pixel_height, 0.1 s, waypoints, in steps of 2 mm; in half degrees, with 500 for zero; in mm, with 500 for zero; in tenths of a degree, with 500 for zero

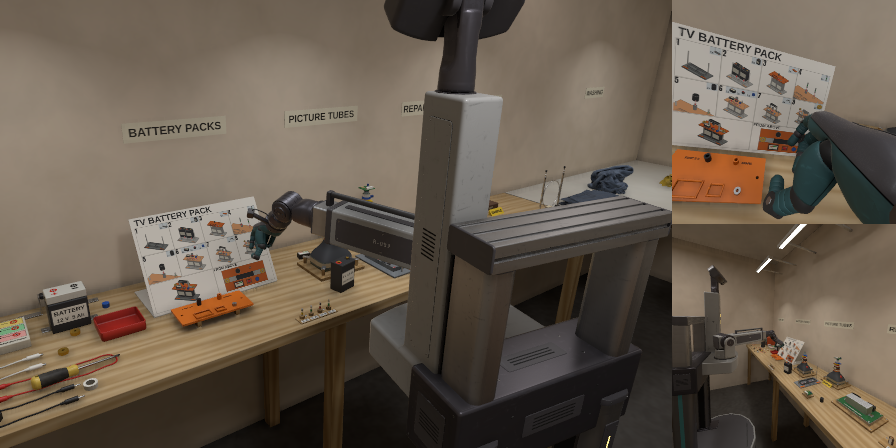R -235 624 1376, -36 93 -11, -28 0 96, 25, tips 16 18 107, 16 79 105, 6 37 87, -8 31 78, -18 32 70. Base. Camera 1603, 1 35 94, 100 -2 0

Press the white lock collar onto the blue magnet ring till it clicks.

R231269480499499498499t500501500i500500500m500500500r500500500l500500501
